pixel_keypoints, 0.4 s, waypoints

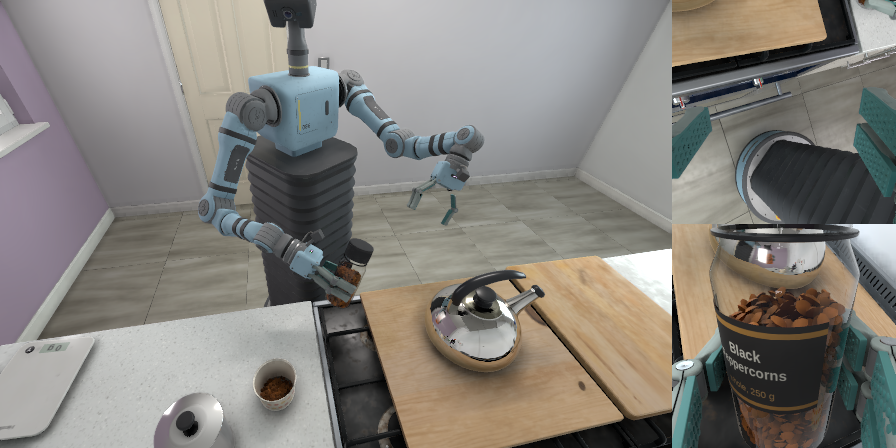R 31 150 760, 87 50 -4, -20 27 -94, 66. L 264 -28 870, -44 89 14, -89 -42 -18, 100. Camera 728, 2 -79 -61

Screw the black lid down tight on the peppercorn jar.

R498530508532557543539575558 L609430468568468465599501463
